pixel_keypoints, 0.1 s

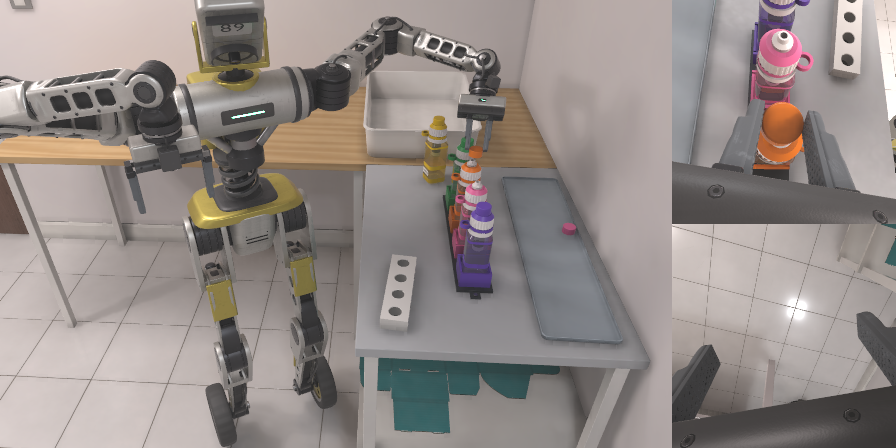R -282 -47 1001, 2 81 58, 92 -25 32, 110. L 343 -191 1382, -14 98 -12, -97 -12 20, 32. Base. Camera 903, -2 -81 -58

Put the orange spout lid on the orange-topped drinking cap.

R327367500 L643311502628379502645382503 B500500500
